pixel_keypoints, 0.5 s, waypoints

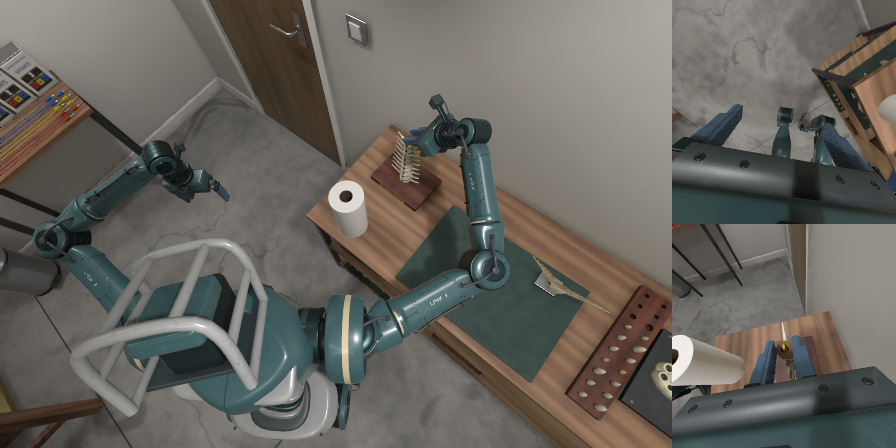R 210 -242 903, -45 -19 87, 66 -73 19, 23. L -374 -76 934, 14 36 92, 99 -2 -15, 110. Base. Camera 1032, -14 -36 -92

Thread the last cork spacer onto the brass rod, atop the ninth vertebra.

R605368506567381504579360507 B500500500
